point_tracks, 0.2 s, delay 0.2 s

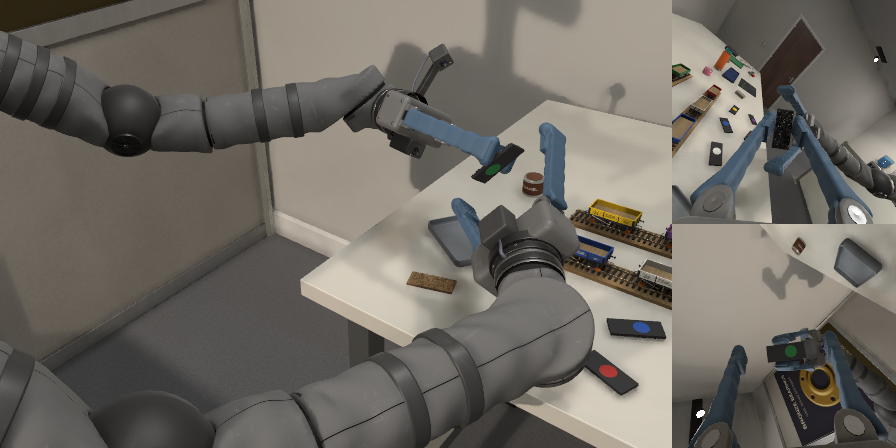R 197 -56 755, 9 -60 80, -62 59 51, 120. L 187 -83 770, 59 39 -71, -71 -17 -69, 26. Camera 551, -4 -84 -54
0: (519.4, 238.7, 0.660)
1: (553.7, 134.6, 0.719)
2: (461.6, 211.0, 0.791)
10: (423.8, 123.4, 0.855)
11: (482.7, 147.6, 0.754)
12: (504.0, 157.2, 0.786)

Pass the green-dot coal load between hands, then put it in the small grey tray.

0: (539.7, 260.0, 0.631)
1: (575.2, 148.7, 0.690)
2: (475.0, 228.5, 0.764)
10: (421.3, 108.3, 0.865)
11: (477.4, 151.8, 0.779)
12: (495.6, 156.5, 0.811)
